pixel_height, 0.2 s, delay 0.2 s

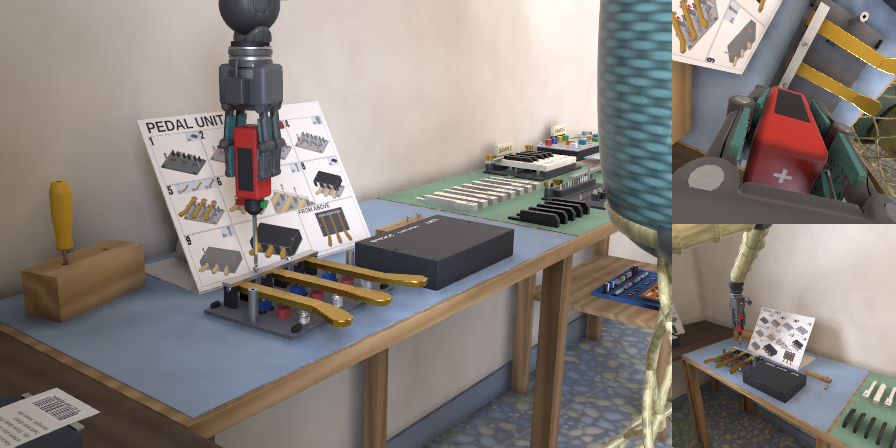R -123 216 1165, 0 100 0, 90 0 -44, 42. Camera 432, 0 26 97, 100 0 0

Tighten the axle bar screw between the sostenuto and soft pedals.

R252167212500500500490
